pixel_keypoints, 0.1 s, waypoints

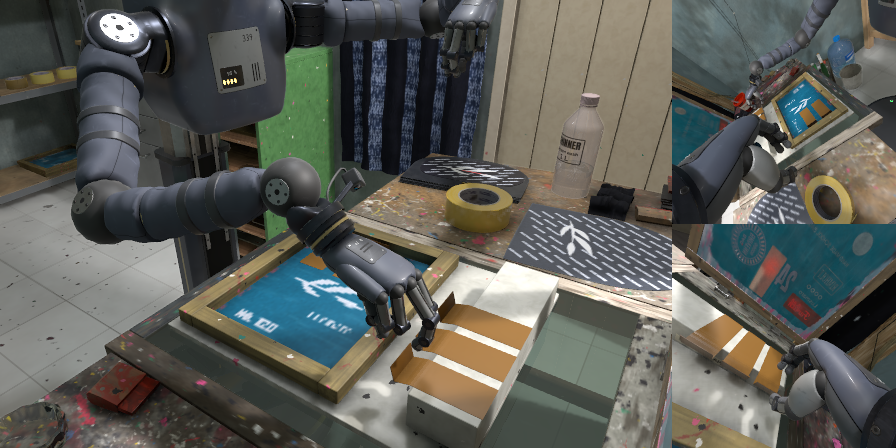R 79 133 629, 22 92 34, 79 4 -61, 38, tips 15 21 124, 24 73 125, 6 74 125, -10 40 67, -22 39 60. L 230 -297 971, 1 88 48, 59 -40 71, 28, tips 15 -25 124, 24 -68 125, 6 -68 125, -10 -40 66, -21 -39 59. Base. Camera 538, -1 -88 -48

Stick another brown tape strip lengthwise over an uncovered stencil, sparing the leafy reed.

R545544512546669507580679516t500504500i500494500m500494500r500499500l500500499 L626163501625261503613269499t500500500i500499500m500500500r500500499l500500500 B500500500
